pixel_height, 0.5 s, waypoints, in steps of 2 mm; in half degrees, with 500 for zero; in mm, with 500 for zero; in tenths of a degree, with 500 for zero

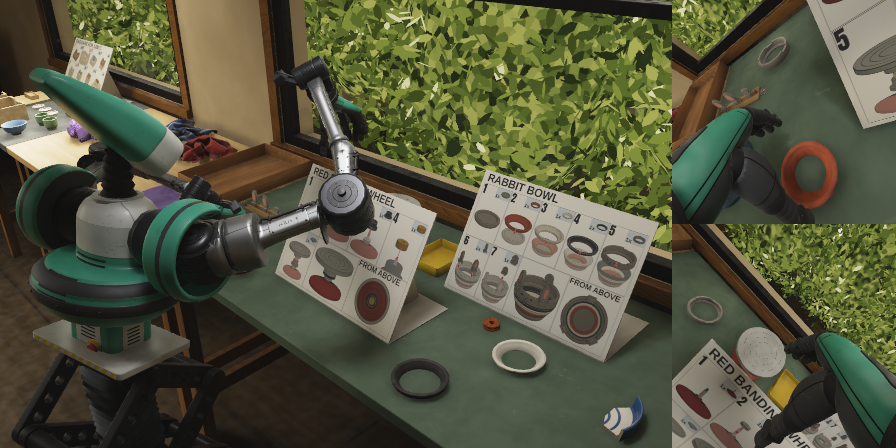R -28 562 1518, 0 100 0, 56 0 83, 96, tips 15 -12 123, 21 106 124, 4 106 125, -13 107 122, -28 104 102. L -303 842 1563, 0 100 3, -52 3 -85, 96, tips 15 17 121, 21 -110 122, 4 -111 123, -13 -111 119, -28 -108 100. Base. Camera 1713, -3 45 89, 100 6 0

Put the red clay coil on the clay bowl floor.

R337143576 L240262408t500499500i500500501m500501500r500500500l500500499
